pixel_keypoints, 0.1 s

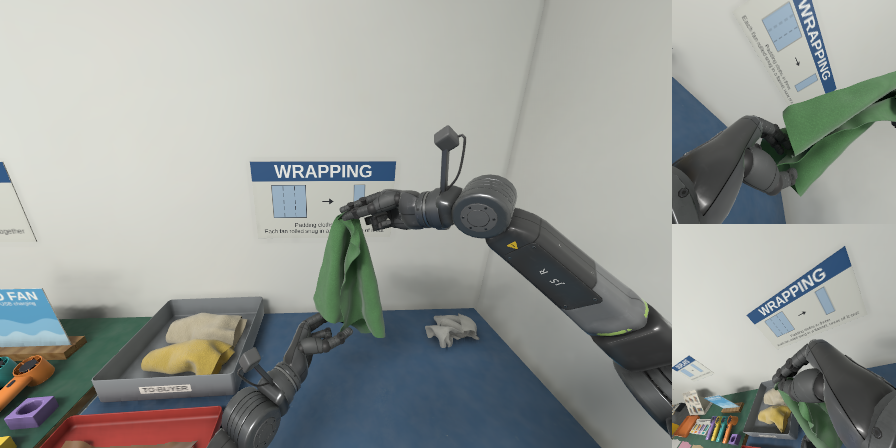R 24 -19 455, -95 27 17, 8 -31 95, 0, tips 11 47 123, 24 50 126, 6 60 124, -10 43 56, -22 41 51. L 15 218 513, 94 -26 21, 29 31 -91, 28, tips 15 -25 124, 24 -69 126, 7 -69 125, -10 -40 66, -22 -39 59. Base. Head -3 16. Camera 1431, 0 -95 -31

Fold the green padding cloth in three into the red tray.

R573457500t509536479i492479490m500485492r500500500l500500500 L454686481511662501502640499i500500500m500500500r500500500l501499499 B500500500
